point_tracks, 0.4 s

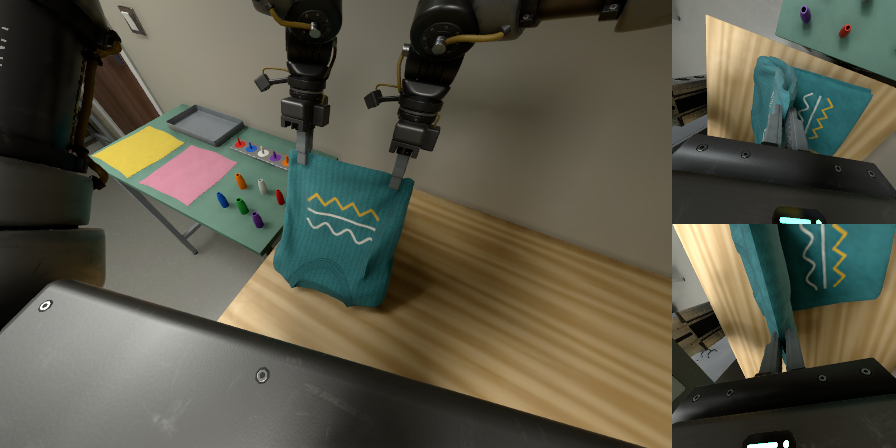R 121 -86 468, -11 77 62, 37 -55 75, 7. L -70 -147 516, -12 78 62, 37 -55 75, 7. Base. Head 14 54. Camera 1429, 0 -58 -81
0: (414.4, 117.4, 0.394)
1: (393.8, 183.2, 0.458)
2: (396.2, 177.7, 0.479)
10: (305.5, 96.2, 0.442)
11: (306.1, 154.5, 0.526)
12: (300.4, 158.6, 0.506)
base: (0.000, 0.000, 0.000)
head: (0.251, 0.950)

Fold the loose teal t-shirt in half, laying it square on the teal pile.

0: (413.6, 124.8, 0.439)
1: (395.3, 183.0, 0.507)
2: (397.4, 178.0, 0.526)
10: (314.4, 104.7, 0.486)
11: (314.3, 156.7, 0.572)
12: (309.7, 160.5, 0.554)
